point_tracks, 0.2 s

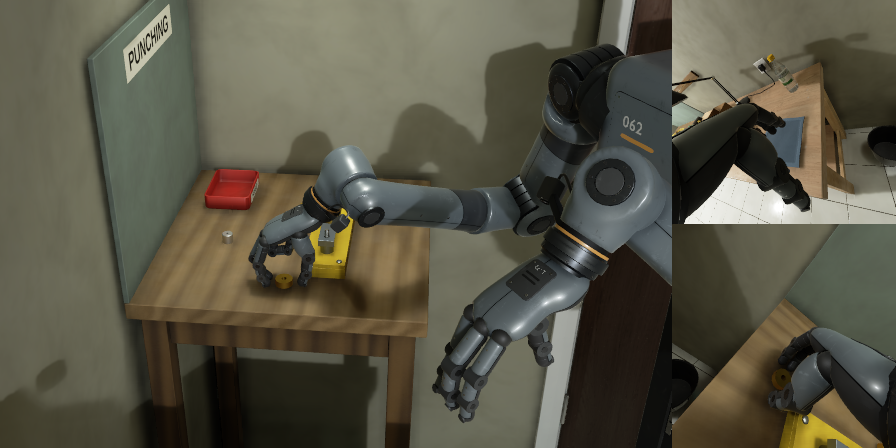R -87 89 1449, -1 87 50, -99 -6 9, 44, tips 17 17 123, 26 77 124, 6 77 125, -13 41 66. L 164 151 873, 0 86 50, 90 -22 38, 96, tips 17 13 122, 29 -106 123, 6 -107 125, -18 -107 121. Base. Camera 822, 0 -87 -50
0: (281.9, 213.5, 1.389)
1: (302.2, 276.7, 1.446)
2: (264.9, 274.2, 1.452)
3: (0.017, 0.017, 0.123)
4: (0.026, 0.077, 0.124)
5: (0.006, 0.077, 0.125)
6: (-0.013, 0.041, 0.066)
10: (508.0, 272.5, 0.813)
11: (542.2, 355.0, 0.896)
12: (448.1, 388.1, 0.851)
13: (0.017, 0.013, 0.122)
14: (0.029, -0.106, 0.123)
15: (0.006, -0.107, 0.125)
16: (-0.018, -0.107, 0.121)
base: (0.000, 0.000, 0.000)

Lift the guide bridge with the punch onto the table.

0: (281.5, 200.0, 1.376)
1: (301.9, 264.3, 1.434)
2: (264.2, 261.8, 1.439)
4: (0.026, 0.076, 0.124)
10: (508.1, 272.4, 0.813)
11: (542.2, 354.9, 0.896)
12: (448.1, 387.9, 0.851)
